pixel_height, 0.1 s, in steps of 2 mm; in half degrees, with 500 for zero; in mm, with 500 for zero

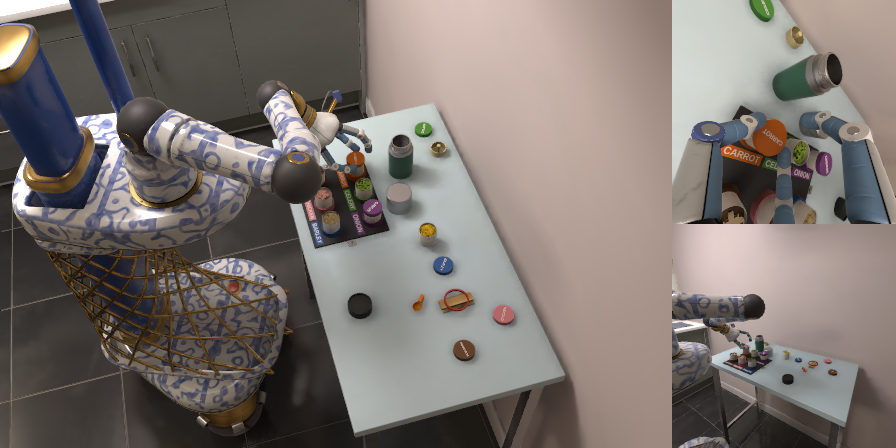R -26 1322 1180, 72 69 -9, 23 -35 -91, 47, tips 0 -32 146, 26 15 146, -29 17 147. Camera 2139, -5 80 59, 100 6 0

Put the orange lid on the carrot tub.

R357155405500500499485t500502500i500500500m502496499
